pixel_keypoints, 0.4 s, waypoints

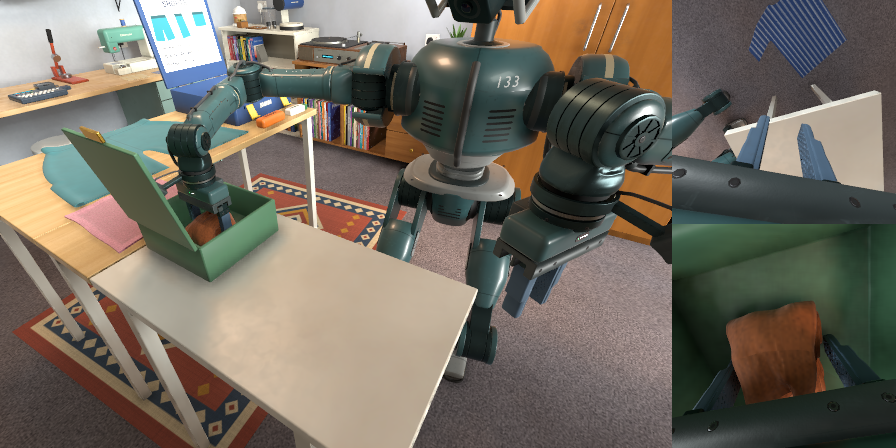R -275 13 781, 1 82 57, -84 -31 45, 86. L 224 87 410, 2 82 58, -89 28 -37, 33. Base. Camera 482, -1 -82 -58

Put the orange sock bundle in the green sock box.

R353414452382500458353480454 B500500500
